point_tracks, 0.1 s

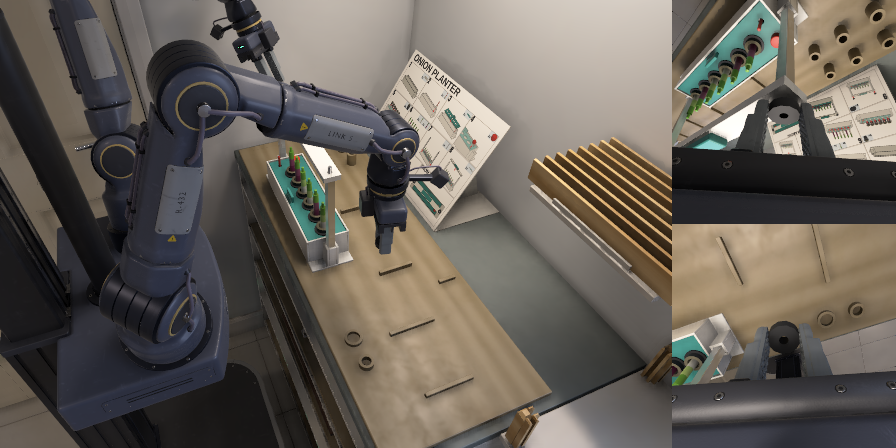R 87 31 919, 1 73 68, 13 68 -72, 28. L -144 -339 1176, 38 77 51, 40 -63 66, 29. Base. Camera 854, 0 -73 -69
0: (386.1, 189.2, 0.837)
1: (379.6, 230.8, 0.936)
2: (384.7, 248.8, 0.902)
10: (250.5, 30.2, 1.115)
11: (279.0, 75.0, 1.192)
12: (269.0, 84.1, 1.160)
base: (0.000, 0.000, 0.000)

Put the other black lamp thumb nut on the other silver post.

0: (372.7, 159.8, 0.830)
1: (367.7, 209.8, 0.919)
2: (371.0, 216.9, 0.904)
10: (250.7, 30.8, 1.115)
11: (276.2, 78.2, 1.183)
12: (272.1, 81.9, 1.170)
